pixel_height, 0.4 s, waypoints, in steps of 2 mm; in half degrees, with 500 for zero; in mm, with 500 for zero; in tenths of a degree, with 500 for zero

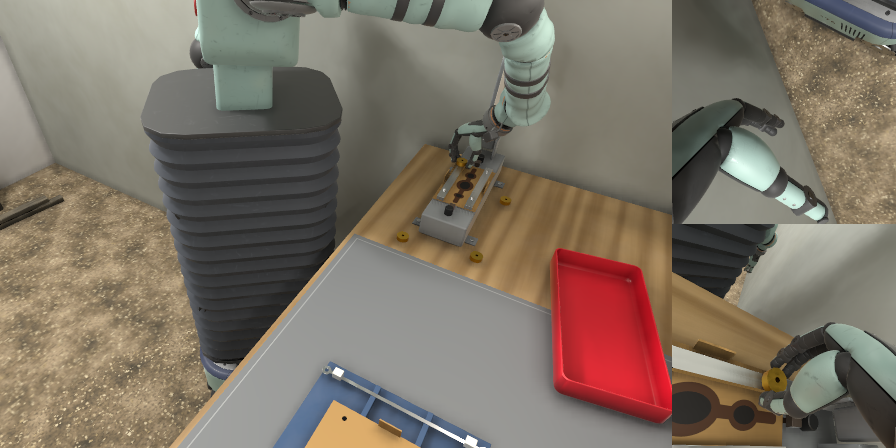R 308 528 875, 0 100 0, -56 0 83, 25, tips 12 20 105, 21 58 106, 5 58 105. L -320 866 1253, -72 67 18, -69 -71 -12, 81, tips 13 10 103, 18 -89 104, 3 -89 105. Base. Camera 1366, 2 64 77, 100 -3 0

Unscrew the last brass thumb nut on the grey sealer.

R462159419500601500505t500497499i499503500m500502499 L232181250500500500500 B500500500
